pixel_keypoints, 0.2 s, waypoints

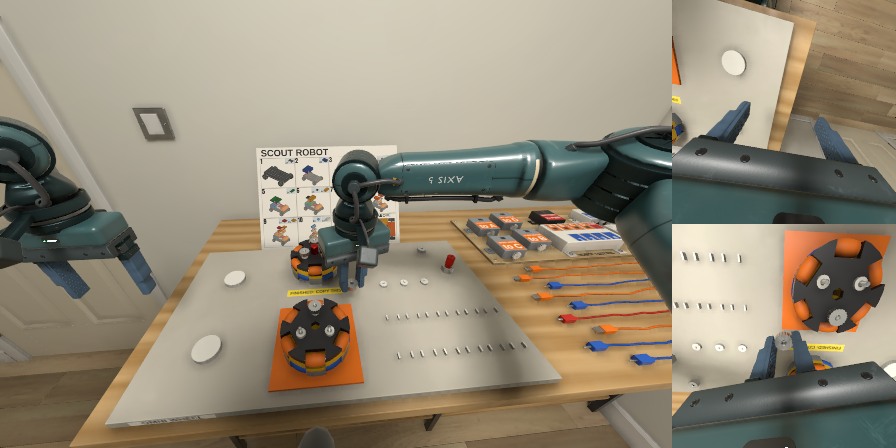R 30 110 424, 0 84 54, -94 19 -29, 22. L -347 97 348, 0 84 54, -100 4 -7, 90. Base. Head -4 32. Camera 425, 0 -85 -53

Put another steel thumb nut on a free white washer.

R462533332474608378463631337 L227495499239596497315589501 B500500500 E501501
